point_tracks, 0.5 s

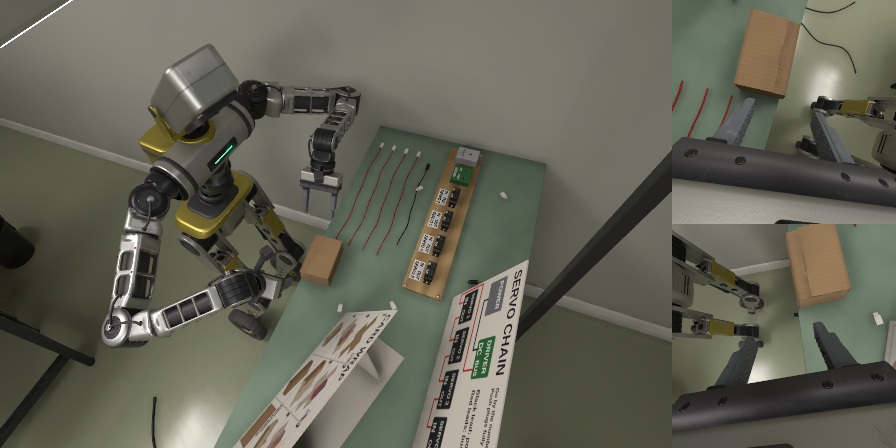R -161 142 1001, 24 2 97, 94 23 -24, 70. L -51 -38 1116, -11 89 44, -95 -22 23, 69. Base. Camera 1015, -7 -56 -83
0: (252.9, 283.5, 0.884)
1: (258.2, 272.8, 1.011)
2: (289.3, 281.7, 0.990)
10: (321.2, 170.9, 1.063)
11: (303.3, 206.8, 1.126)
12: (332.0, 213.5, 1.105)
base: (0.000, 0.000, 0.000)

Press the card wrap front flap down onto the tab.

0: (253.4, 283.6, 0.885)
1: (258.5, 272.9, 1.012)
2: (289.6, 281.8, 0.991)
10: (321.1, 164.0, 1.070)
11: (303.4, 200.1, 1.133)
12: (331.9, 206.6, 1.112)
